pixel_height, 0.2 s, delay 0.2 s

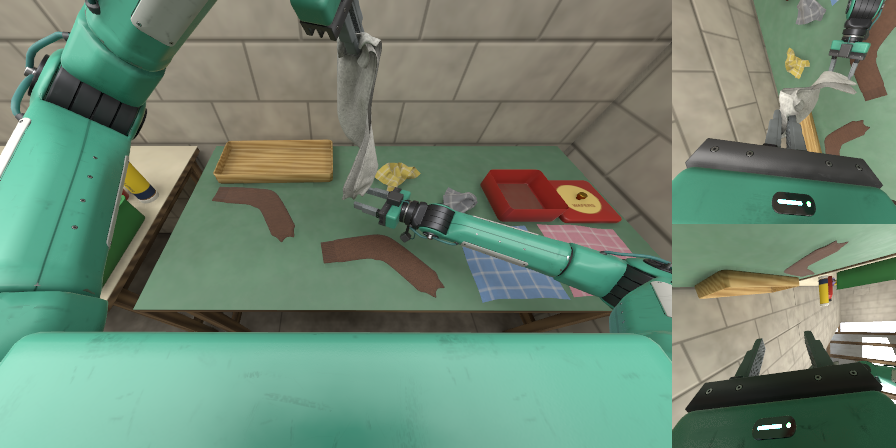R 81 493 445, -84 15 52, -52 1 -85, 59. L 29 117 433, 34 77 54, -41 63 -65, 8. Base. Head 0 54. Camera 660, 0 81 58, 100 0 0

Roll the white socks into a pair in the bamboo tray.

R363197167500500500500 L353039543499497503497 B500500500
